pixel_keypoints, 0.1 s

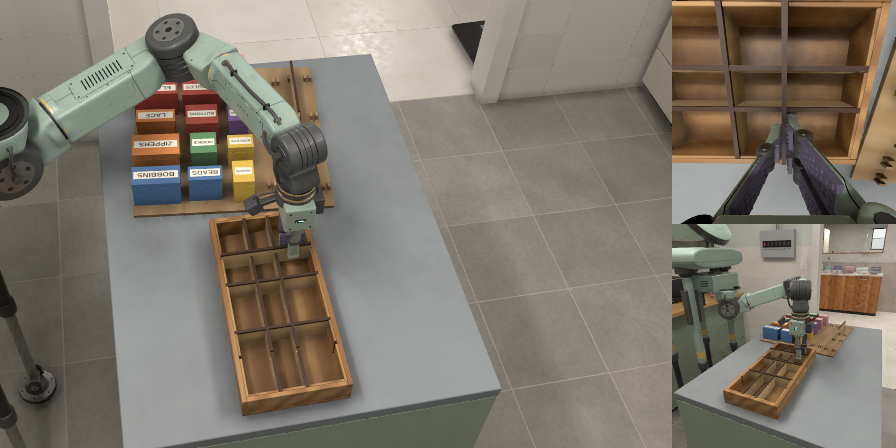R -78 41 1534, -8 64 76, -23 -75 61, 4. Base. Camera 2136, 8 -64 -76

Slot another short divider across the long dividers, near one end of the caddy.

R459470503457542504454530502 B500500500
